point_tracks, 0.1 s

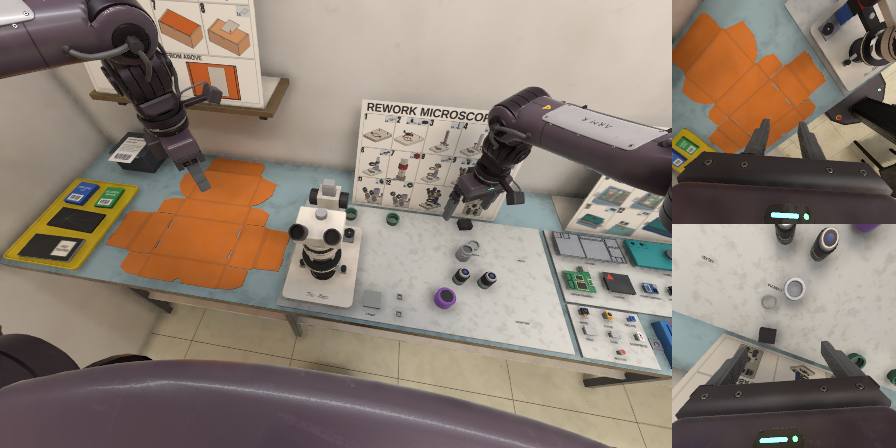R 337 -37 718, 0 57 82, -95 25 -18, 105. L -276 -94 561, 1 57 82, 58 67 -47, 40. Base. Camera 671, 0 -57 -82
0: (486.3, 175.8, 0.619)
1: (486.0, 203.0, 0.729)
2: (444.2, 214.7, 0.706)
10: (168.9, 125.3, 0.462)
11: (203.6, 185.4, 0.547)
12: (193.3, 167.9, 0.575)
base: (0.000, 0.000, 0.000)

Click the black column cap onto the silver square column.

0: (490.2, 180.3, 0.642)
1: (491.9, 208.7, 0.746)
2: (447.3, 214.0, 0.737)
10: (168.8, 125.4, 0.462)
11: (203.5, 185.5, 0.546)
12: (193.3, 168.0, 0.574)
